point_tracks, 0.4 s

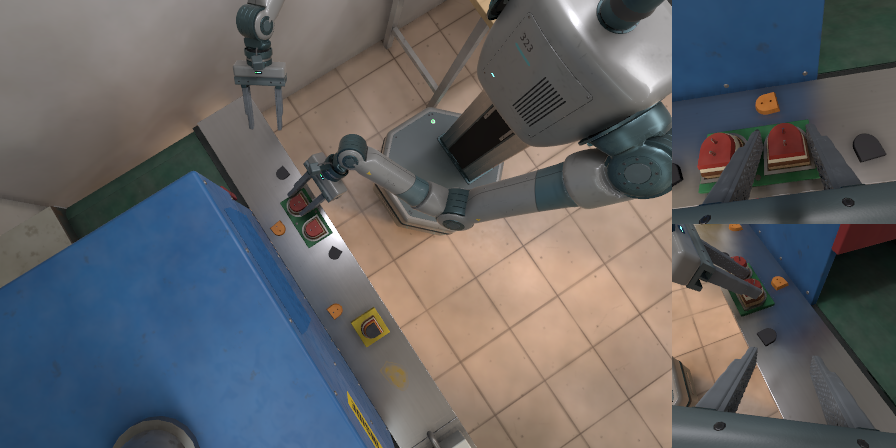R -199 -283 1038, -3 75 66, -100 -4 -1, 68. L -112 -65 1094, -59 45 67, -54 -84 8, 57. Base. Camera 1143, 1 -10 -100
0: (260.4, 80.7, 0.960)
1: (280.3, 124.0, 1.039)
2: (249.1, 122.8, 1.038)
10: (320.1, 180.2, 1.014)
11: (290.6, 190.7, 1.097)
12: (304.3, 212.0, 1.091)
base: (0.000, 0.000, 0.000)

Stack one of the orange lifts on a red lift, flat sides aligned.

10: (312.8, 184.7, 0.976)
11: (283.3, 197.4, 1.059)
12: (298.9, 218.5, 1.052)
